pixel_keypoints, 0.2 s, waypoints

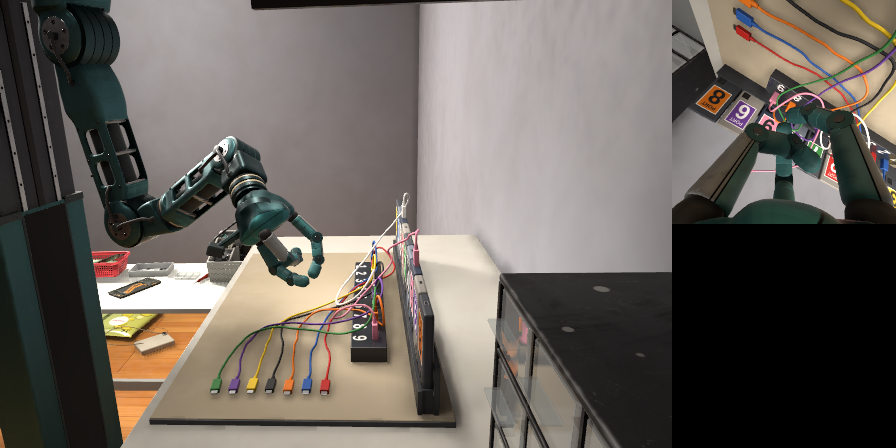R -45 85 828, 60 80 1, 17 -13 98, 17, tips 0 28 103, 10 6 148, -10 5 146. Base. Camera 436, -3 -96 -27

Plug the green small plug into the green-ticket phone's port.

R416496475449600462455594470t500500499i501500501m499501501 B500500500
